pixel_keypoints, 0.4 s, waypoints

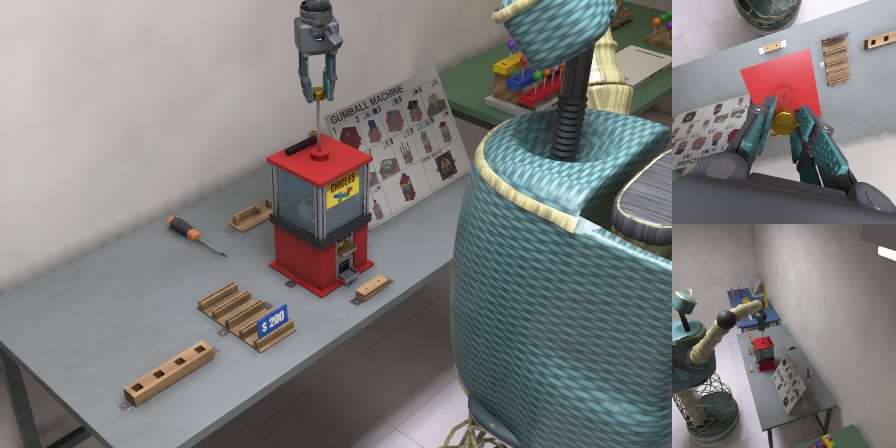R -37 -276 1761, 1 83 55, -97 13 -19, 29. Base. Camera 1191, 0 -83 -55

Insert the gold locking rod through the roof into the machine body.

R481262522487342520477343523 B500500500
